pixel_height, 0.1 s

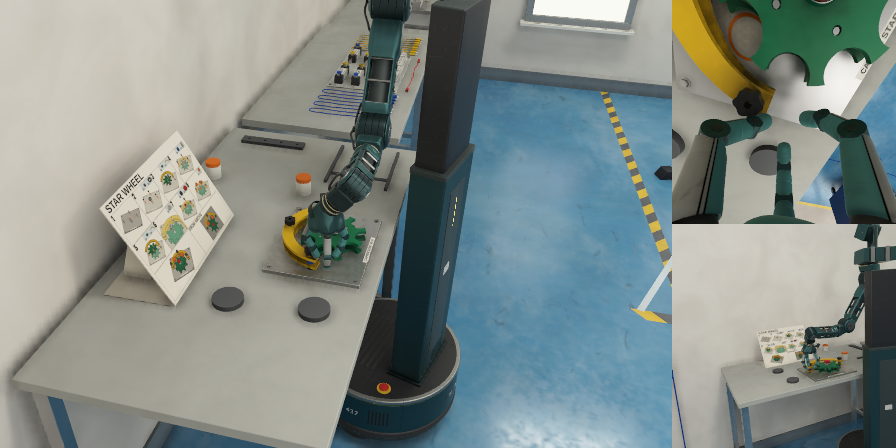R -5 979 1307, -1 100 0, 90 1 -43, 40, tips 0 -25 151, 26 15 152, -26 15 152. Base. Camera 1053, 1 56 83, 100 -2 0

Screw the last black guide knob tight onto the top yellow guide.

R315255074500500500503t500496501i500499500m500500500 B500500500
